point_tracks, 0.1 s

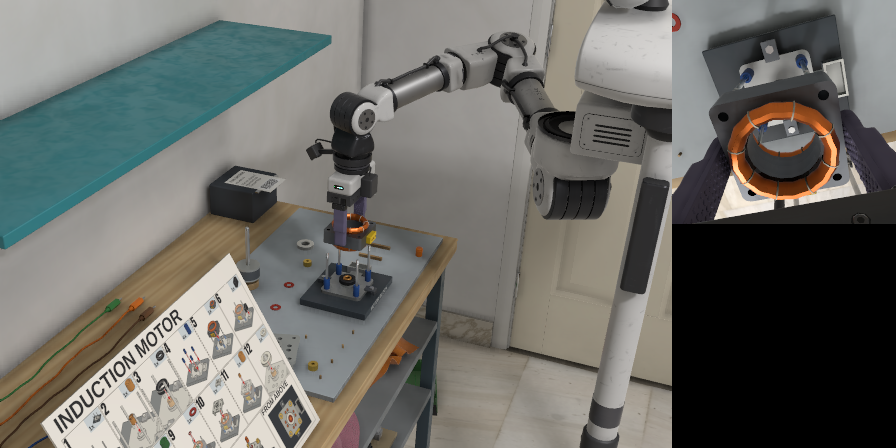R 26 9 1654, -2 89 45, 41 -40 82, 76. Base. Camera 1733, 2 -89 -46
0: (350.9, 167.9, 1.600)
1: (338.2, 238.8, 1.615)
2: (359.1, 217.5, 1.693)
base: (0.000, 0.000, 0.000)

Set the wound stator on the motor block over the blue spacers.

0: (350.4, 171.4, 1.599)
1: (339.0, 240.9, 1.619)
2: (356.4, 221.9, 1.688)
